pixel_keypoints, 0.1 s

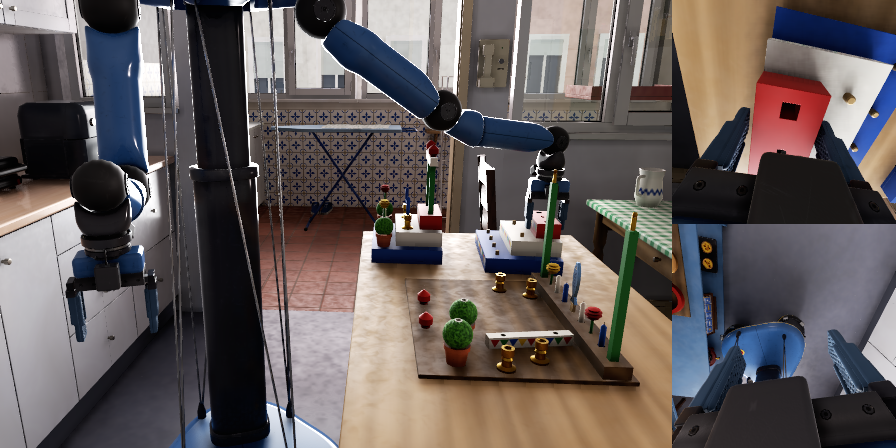R -338 159 825, 0 96 27, -96 8 -26, 94. L 558 1 1425, 0 96 28, -99 -4 14, 74. Base. Camera 495, 0 -96 -27

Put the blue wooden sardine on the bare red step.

R274542500 L711425497 B500500500
